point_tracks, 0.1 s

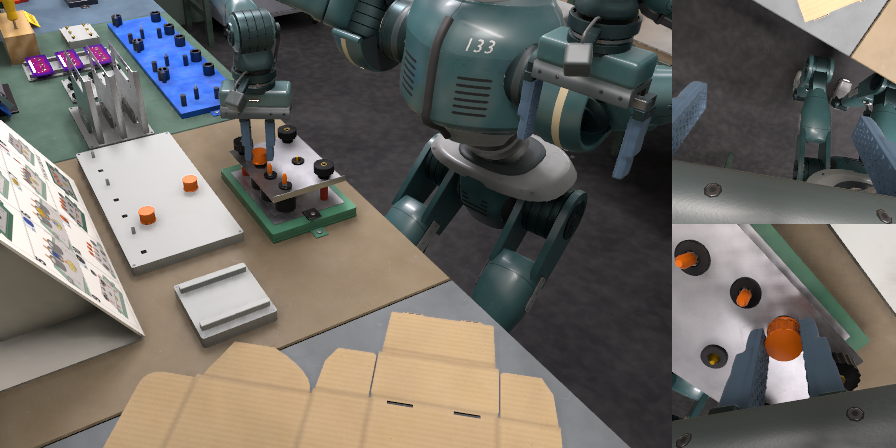R -129 -121 1110, -1 81 59, -100 -1 0, 25. L 269 -89 748, -1 80 60, -70 -43 57, 110. Base. Camera 657, 0 -80 -60
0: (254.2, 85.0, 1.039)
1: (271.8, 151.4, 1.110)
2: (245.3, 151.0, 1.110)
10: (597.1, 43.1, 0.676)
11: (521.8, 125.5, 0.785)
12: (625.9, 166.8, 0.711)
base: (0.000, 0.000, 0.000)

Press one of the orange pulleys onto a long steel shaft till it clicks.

0: (253.6, 89.6, 1.044)
1: (264.5, 155.1, 1.115)
2: (252.7, 155.0, 1.115)
10: (595.3, 43.4, 0.675)
11: (520.4, 125.8, 0.784)
12: (624.4, 167.1, 0.710)
